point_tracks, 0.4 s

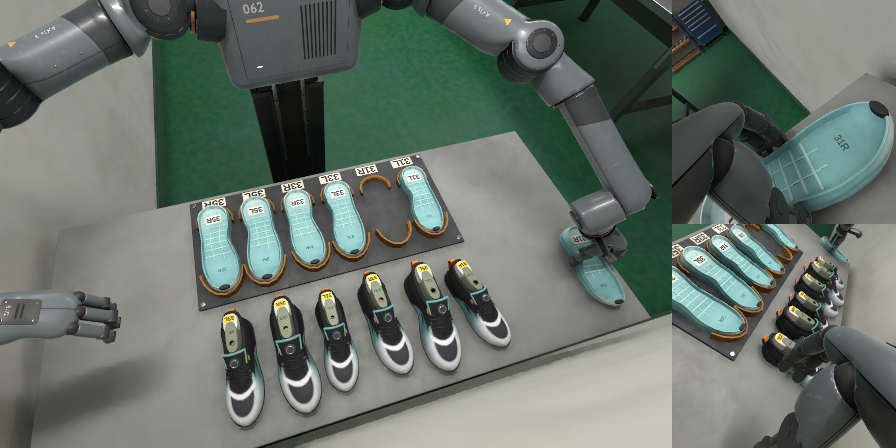R -416 159 550, -15 51 85, 97 -10 23, 73, tips 17 2 123, 28 91 125, 6 91 125, -17 91 121. L 631 90 844, 1 59 81, -99 14 -10, 56, tips 16 -10 124, 27 -84 125, 6 -82 125, -16 -86 121. Base. Camera 796, 1 -49 -87
0: (33.9, 297.5, 0.448)
1: (45.1, 326.2, 0.539)
2: (110.6, 316.7, 0.560)
3: (0.017, 0.002, 0.123)
4: (0.028, 0.091, 0.125)
5: (0.006, 0.091, 0.125)
6: (-0.017, 0.091, 0.121)
10: (621.0, 231.5, 0.747)
11: (574.5, 261.3, 0.840)
12: (602.4, 256.7, 0.847)
13: (0.016, -0.010, 0.124)
14: (0.027, -0.084, 0.125)
15: (0.006, -0.082, 0.125)
16: (-0.016, -0.086, 0.121)
base: (0.000, 0.000, 0.000)

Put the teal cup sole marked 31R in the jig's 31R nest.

0: (33.9, 297.4, 0.448)
1: (45.1, 326.1, 0.539)
2: (110.5, 316.6, 0.560)
4: (0.028, 0.092, 0.125)
5: (0.006, 0.090, 0.125)
10: (627.2, 226.1, 0.728)
11: (581.7, 256.8, 0.821)
12: (604.7, 253.0, 0.827)
13: (0.020, -0.047, 0.115)
14: (0.025, -0.062, 0.122)
15: (0.006, -0.070, 0.122)
16: (-0.016, -0.079, 0.121)
